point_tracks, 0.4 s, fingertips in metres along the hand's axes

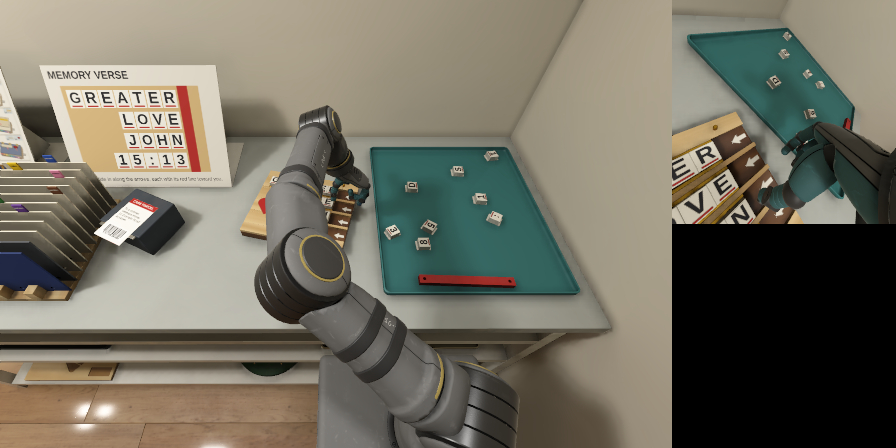R 26 -57 739, -25 58 77, 97 16 20, 33, tips 12 8 104, 13 71 105, 5 36 62. Base. Head 0 53. Camera 634, 0 -61 -79
0: (362.5, 161.2, 0.647)
1: (335.2, 196.8, 0.734)
2: (356.9, 200.8, 0.745)
3 thumb: (0.012, 0.008, 0.104)
4 index: (0.013, 0.071, 0.105)
5 middle: (0.005, 0.036, 0.062)
base: (0.000, 0.000, 0.000)
head: (-0.001, 0.919)

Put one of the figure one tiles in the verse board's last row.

0: (415.4, 151.0, 0.663)
1: (389.8, 195.5, 0.740)
2: (407.2, 190.1, 0.762)
3 thumb: (0.013, 0.008, 0.104)
5 middle: (0.005, 0.037, 0.062)
